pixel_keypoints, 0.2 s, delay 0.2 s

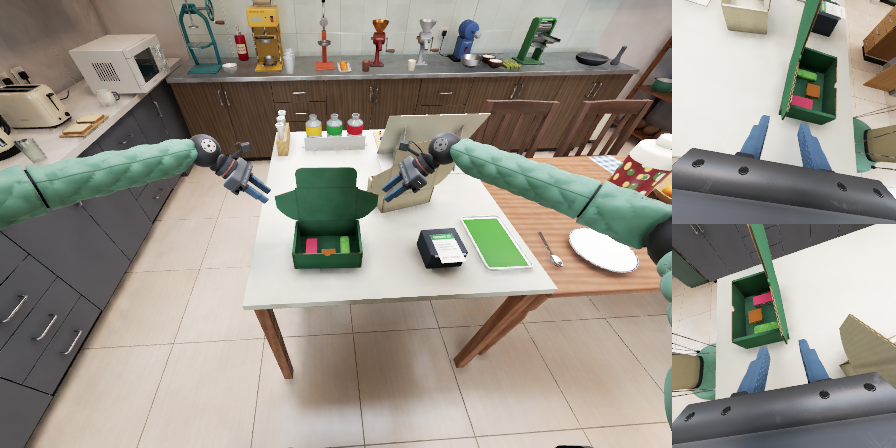R 164 -99 868, -68 54 49, -2 -69 73, 41. L -224 -93 862, 68 52 52, 4 68 -73, 40. Base. Head -2 45. Camera 743, 0 -70 -71

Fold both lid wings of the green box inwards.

R570429525542472524540455522 L408433528438475526441457524 B500500500 E499500
